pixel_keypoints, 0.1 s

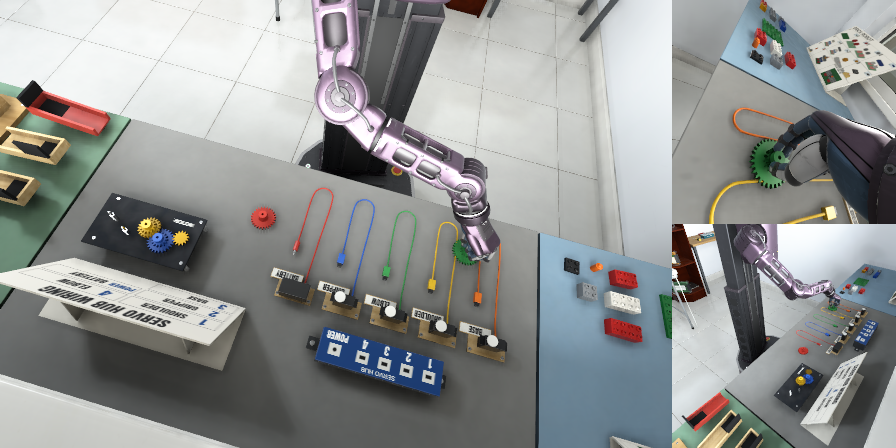R 294 53 756, -9 42 90, 70 67 -24, 13, tips 13 26 104, 20 51 105, 5 52 105, -8 34 53, -18 33 48. Base. Camera 705, 9 -42 -90

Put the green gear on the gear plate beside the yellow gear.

R661500496629530494636539498t500503499i500498500m500498500r500501498l500500498 B500500500
